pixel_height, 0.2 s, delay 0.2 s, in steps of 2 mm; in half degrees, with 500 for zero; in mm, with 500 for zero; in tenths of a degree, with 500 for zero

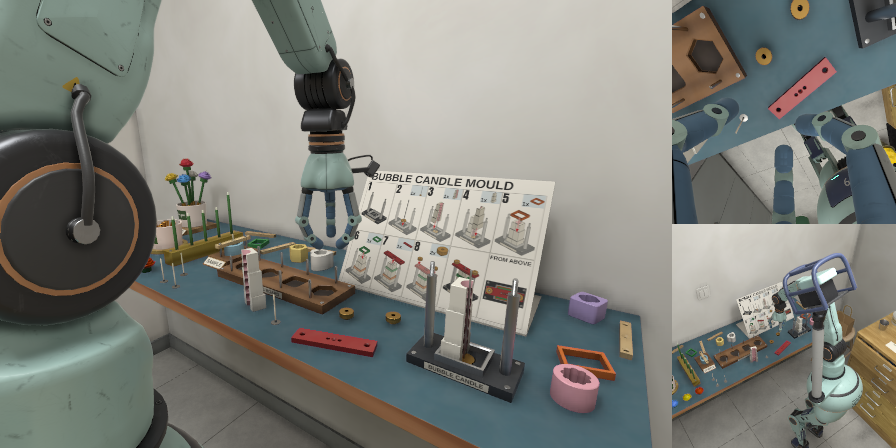R -14 190 610, 1 100 0, -3 0 -100, 46, tips 0 -52 147, 18 10 147, -18 10 146. Base. Camera 1174, 0 26 97, 100 2 0

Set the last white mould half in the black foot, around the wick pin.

R282234488500461501499t500500500i500500500m500500500 B500500500
